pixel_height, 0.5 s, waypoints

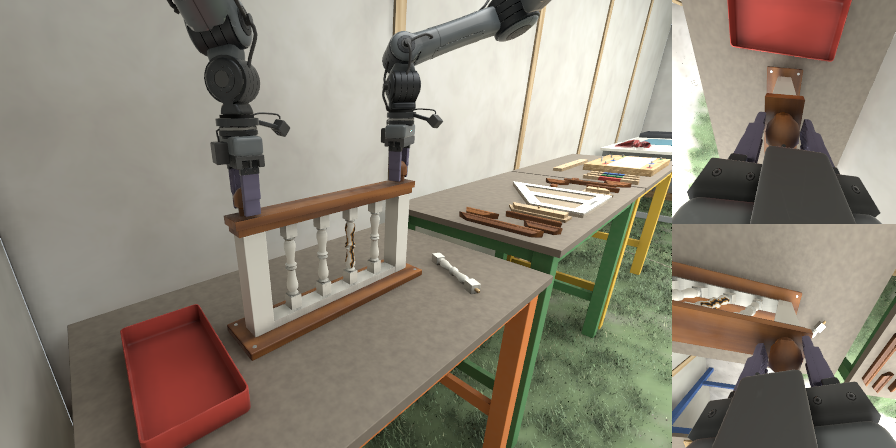R 158 164 841, -1 100 0, 47 0 89, 51. L -167 164 577, -1 100 0, -55 0 84, 51. Base. Camera 451, -1 33 94, 100 2 0

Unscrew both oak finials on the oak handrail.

R398173287500511499481 L245204288500511499480 B500500500
